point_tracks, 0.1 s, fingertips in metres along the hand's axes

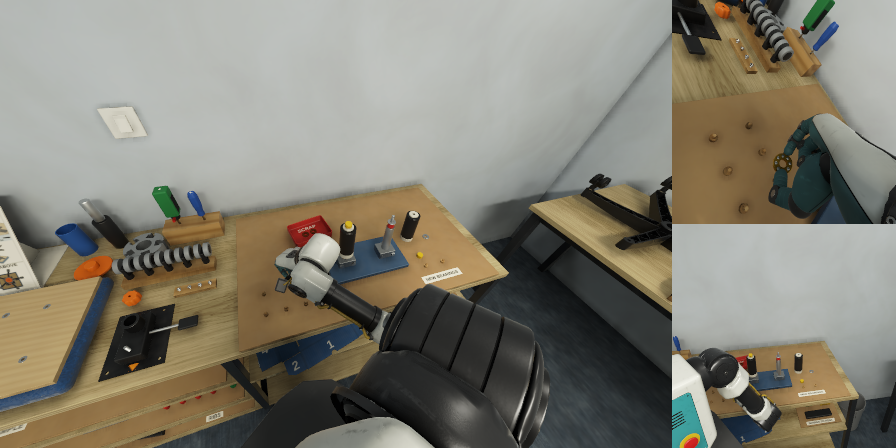R -132 164 697, -4 72 70, -77 -46 43, 11, tips 17 28 107, 18 64 108, 6 45 63, -10 42 57, -22 41 51. Base. Head -51 42. Camera 701, 3 -72 -69
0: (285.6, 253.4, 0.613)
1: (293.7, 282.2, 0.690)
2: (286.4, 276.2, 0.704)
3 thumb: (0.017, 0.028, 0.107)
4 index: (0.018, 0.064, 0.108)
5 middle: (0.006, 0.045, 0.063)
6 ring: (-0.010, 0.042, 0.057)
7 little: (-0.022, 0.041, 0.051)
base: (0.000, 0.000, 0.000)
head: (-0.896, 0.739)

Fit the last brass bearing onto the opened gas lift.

0: (284.9, 233.4, 0.609)
1: (291.9, 263.7, 0.688)
2: (287.1, 260.0, 0.697)
3 thumb: (0.018, 0.031, 0.105)
4 index: (0.019, 0.061, 0.107)
6 ring: (-0.011, 0.042, 0.057)
7 little: (-0.021, 0.041, 0.051)
